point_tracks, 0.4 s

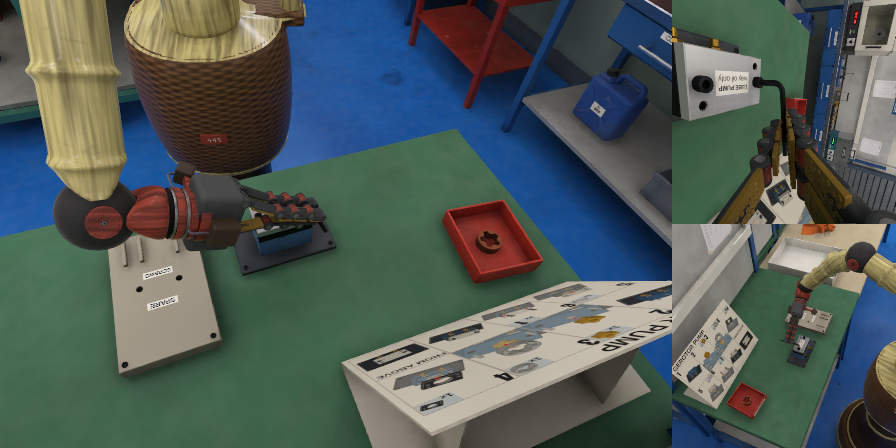R -43 -15 628, 79 -1 61, 40 -74 -54, 5. Base. Camera 619, 5 -60 -80
0: (231.5, 212.6, 0.554)
1: (303.4, 219.0, 0.634)
2: (309.5, 206.6, 0.621)
base: (0.000, 0.000, 0.000)

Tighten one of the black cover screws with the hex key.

0: (229.3, 211.6, 0.558)
1: (302.4, 218.8, 0.636)
2: (307.4, 209.1, 0.625)
